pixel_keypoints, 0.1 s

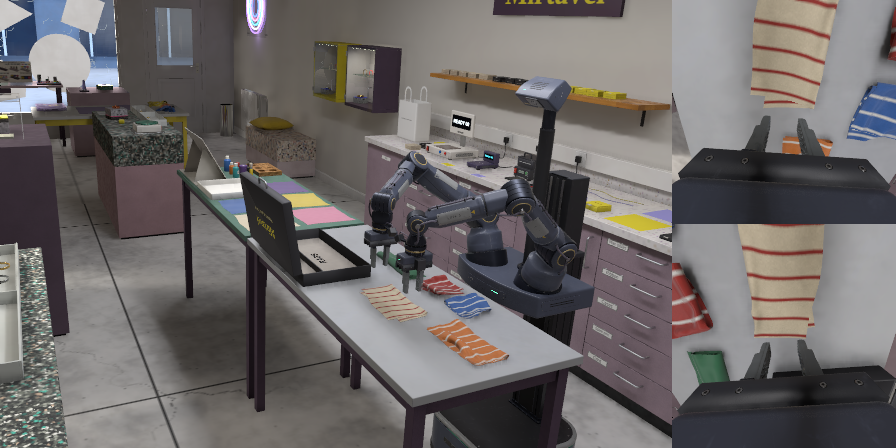R 154 139 2296, -4 95 30, -90 10 -43, 38. L 246 207 2088, -4 95 30, 90 -10 43, 38. Base. Camera 1774, 4 -95 -30

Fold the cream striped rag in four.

R541510505546555505532558505 L573544502578594502563597502 B500500500
